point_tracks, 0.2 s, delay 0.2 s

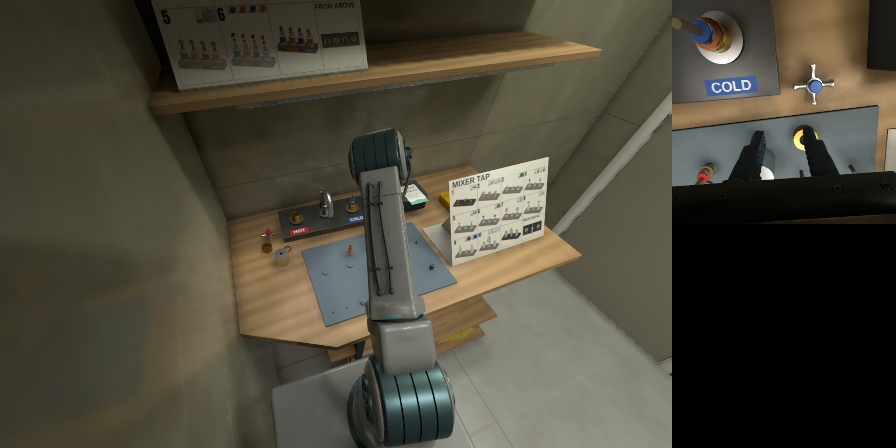R 161 -45 978, 0 69 72, 96 -20 20, 40. Base. Head -17 46. Camera 771, 0 -70 -72
0: (382.9, 184.9, 0.891)
1: (371.0, 212.4, 0.972)
2: (386.1, 209.2, 0.984)
base: (0.000, 0.000, 0.000)
head: (-0.293, 0.802)

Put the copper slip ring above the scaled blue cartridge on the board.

0: (359.9, 163.3, 0.908)
1: (350.1, 192.1, 0.988)
2: (365.2, 189.2, 1.000)
